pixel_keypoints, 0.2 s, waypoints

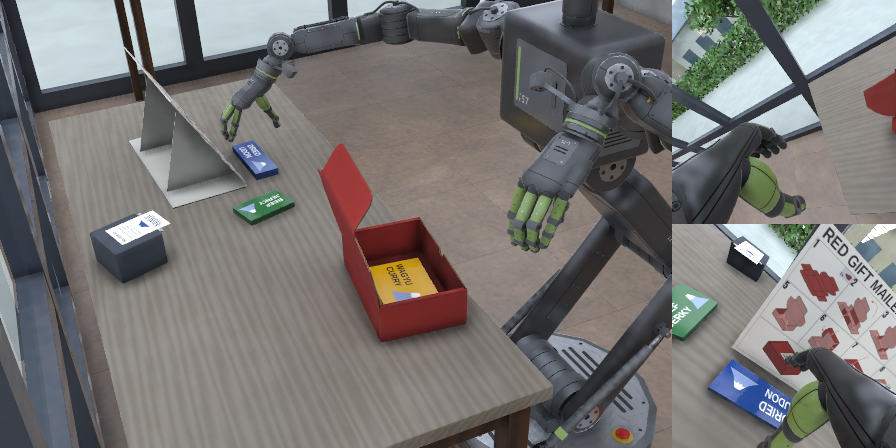R -210 -234 2042, 7 84 54, -90 29 -32, 96, tips 15 -18 120, 21 108 123, 4 112 122, -12 112 118, -28 109 99. L 288 4 1146, 6 84 54, 77 -38 51, 70, tips 15 -4 125, 21 -89 126, 4 -90 126, -12 -89 121, -27 -92 108. Base. Camera 975, -7 -84 -54

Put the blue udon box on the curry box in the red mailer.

R410294500437353499397369500t500512504i500487502m500489503r500489503l501488507 L707390500722484501678522499t500500500i500499500m500500500r500500500l500500500 B500500500
